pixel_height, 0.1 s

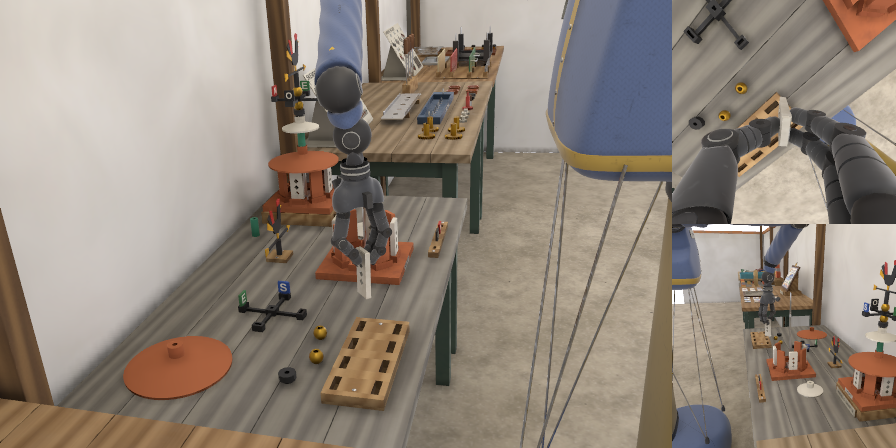R 19 603 1293, 3 100 2, 87 -4 49, 6, tips 0 -15 176, 15 15 177, -15 14 178. Base. Camera 784, -2 38 93, 100 6 0

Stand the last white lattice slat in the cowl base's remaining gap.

R360242183501483499494t500517492i500486495m500486494 B500500500
